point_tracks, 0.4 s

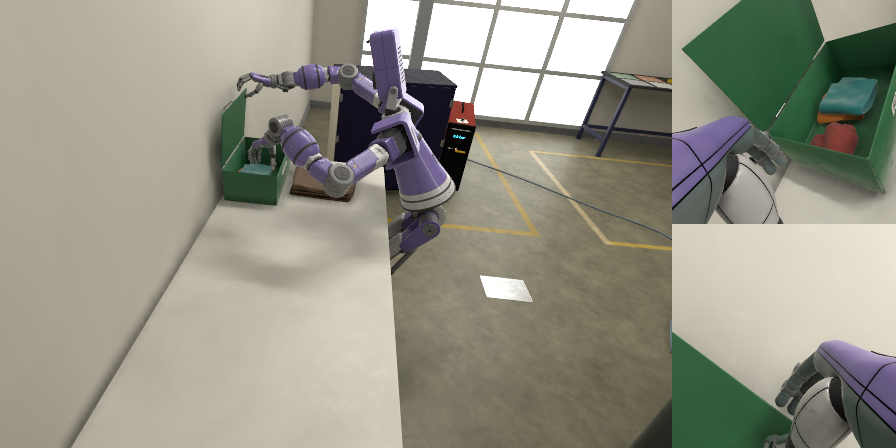R -434 -619 1978, -77 62 14, -57 -56 -60, 30, tips 15 25 124, 21 69 125, 4 69 125, -12 70 122. L -283 -239 1681, -9 83 54, 75 41 -51, 75, tips 15 -2 124, 21 -92 125, 4 -92 126, -12 -92 121. Base. Camera 991, 9 -83 -54
0: (261.4, 73.8, 1.961)
1: (246.0, 95.0, 1.993)
2: (238.6, 87.0, 1.963)
3: (0.015, 0.025, 0.124)
4: (0.021, 0.069, 0.125)
5: (0.004, 0.069, 0.125)
6: (-0.012, 0.070, 0.122)
10: (263.9, 134.2, 1.615)
11: (272.1, 166.9, 1.656)
12: (256.1, 158.9, 1.705)
13: (0.015, -0.002, 0.124)
14: (0.021, -0.092, 0.125)
15: (0.004, -0.092, 0.126)
16: (-0.012, -0.092, 0.121)
base: (0.000, 0.000, 0.000)

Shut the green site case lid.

0: (260.5, 76.9, 1.969)
1: (245.7, 98.3, 2.002)
2: (238.2, 90.5, 1.972)
4: (0.021, 0.070, 0.125)
5: (0.004, 0.070, 0.125)
10: (263.9, 134.2, 1.616)
11: (272.1, 166.9, 1.657)
12: (256.2, 158.8, 1.705)
13: (0.015, -0.003, 0.124)
14: (0.021, -0.091, 0.125)
15: (0.004, -0.091, 0.126)
